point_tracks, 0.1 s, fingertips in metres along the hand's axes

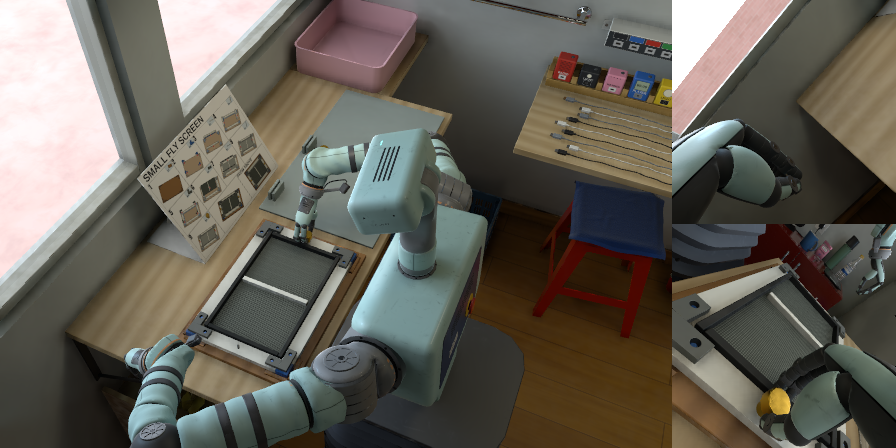R -78 29 1745, 1 66 75, -48 66 -57, 21, tips 12 22 104, 18 56 105, 4 56 105. L -411 322 1394, -8 63 77, 90 37 -21, 0, tips 12 -35 104, 18 -42 105, 4 -41 105. Base. Camera 1384, 0 -66 -75
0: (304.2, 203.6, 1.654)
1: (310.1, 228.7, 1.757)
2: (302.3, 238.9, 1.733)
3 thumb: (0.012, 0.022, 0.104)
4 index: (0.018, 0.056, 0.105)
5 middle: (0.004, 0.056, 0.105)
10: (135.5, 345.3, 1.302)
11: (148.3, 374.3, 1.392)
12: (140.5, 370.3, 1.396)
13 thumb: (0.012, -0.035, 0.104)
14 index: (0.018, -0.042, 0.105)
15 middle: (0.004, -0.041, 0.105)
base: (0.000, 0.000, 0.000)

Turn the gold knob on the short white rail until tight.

0: (304.6, 203.7, 1.656)
1: (310.3, 231.7, 1.752)
2: (302.4, 236.3, 1.741)
3 thumb: (0.015, 0.035, 0.101)
4 index: (0.017, 0.047, 0.103)
5 middle: (0.004, 0.052, 0.104)
10: (135.3, 345.3, 1.302)
11: (148.1, 374.2, 1.392)
12: (140.3, 370.3, 1.396)
13 thumb: (0.013, -0.039, 0.103)
14 index: (0.018, -0.039, 0.104)
15 middle: (0.004, -0.040, 0.105)
